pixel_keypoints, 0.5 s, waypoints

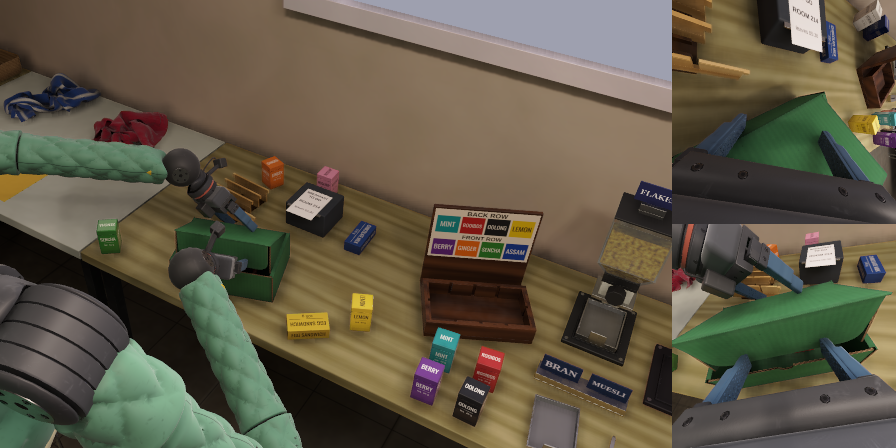R -263 82 1518, 12 -4 99, 98 16 -11, 96. L -236 0 1632, 58 62 52, 61 9 -79, 100. Base. Camera 1143, 5 -77 -63

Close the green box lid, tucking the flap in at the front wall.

R369565504361549503410561504 L372458499415512503394498500 B500500500
